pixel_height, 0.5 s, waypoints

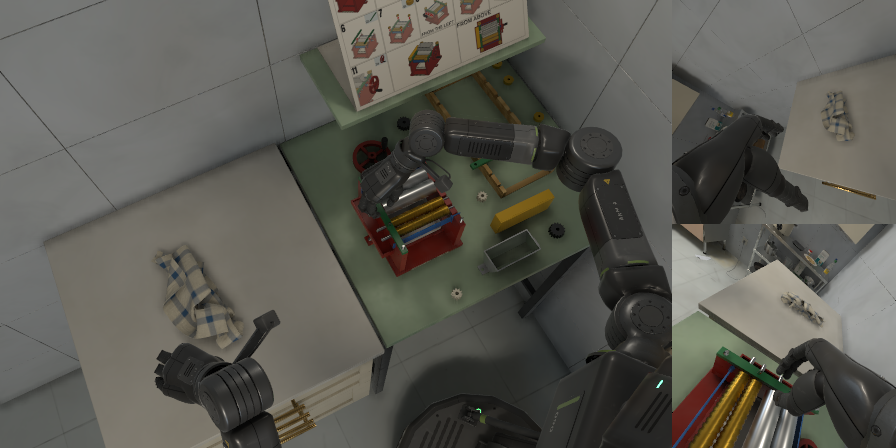R 64 1176 576, 4 100 -1, -90 3 -44, 22, tips 11 27 124, 23 64 125, 7 64 125, -10 43 56, -22 42 51. L -232 942 174, 0 100 0, 89 0 -45, 96, tips 15 12 123, 21 -106 124, 4 -106 125, -13 -107 122, -28 -104 102. Base. Camera 1329, -3 91 42, 100 3 0

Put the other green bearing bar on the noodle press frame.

R382205160500500500499t504501500i500500500m499501500r500498508l500498505 L207374387500500500500 B500500500
